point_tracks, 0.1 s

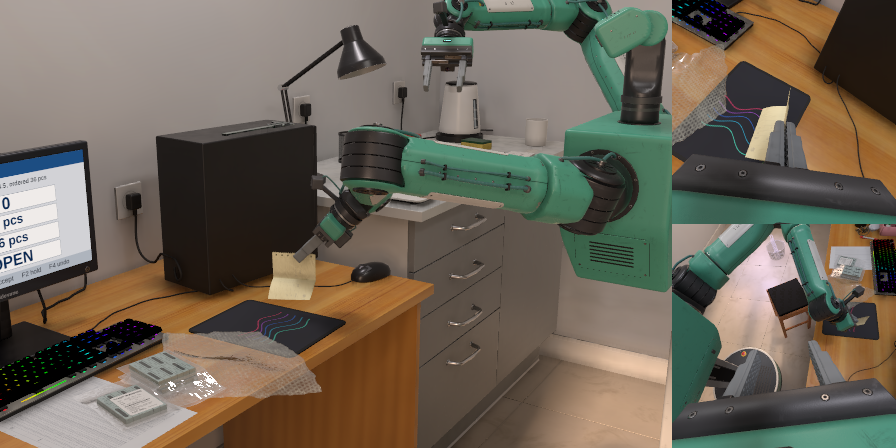R 232 -302 1754, -17 85 -49, -97 -6 23, 60. L -75 66 1720, -70 65 29, 17 -25 95, 2. Camera 652, 0 -97 -26
0: (447.5, 43.0, 1.814)
1: (460.5, 84.4, 1.745)
2: (423.4, 83.7, 1.764)
10: (339.4, 217.5, 1.685)
11: (300.9, 252.7, 1.731)
12: (298.7, 255.6, 1.710)

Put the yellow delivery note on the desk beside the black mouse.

10: (358.6, 217.5, 1.706)
11: (322.1, 251.1, 1.761)
12: (319.2, 253.7, 1.743)
